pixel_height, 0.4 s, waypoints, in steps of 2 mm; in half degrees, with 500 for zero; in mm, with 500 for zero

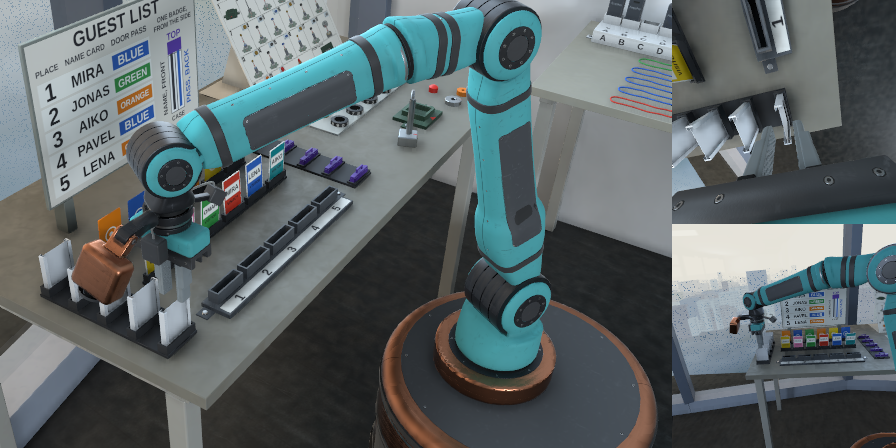R -200 776 935, 0 100 0, 86 0 -50, 24. Camera 1666, 3 57 82, 100 -6 0

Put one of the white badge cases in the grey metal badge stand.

R174304429500499501500
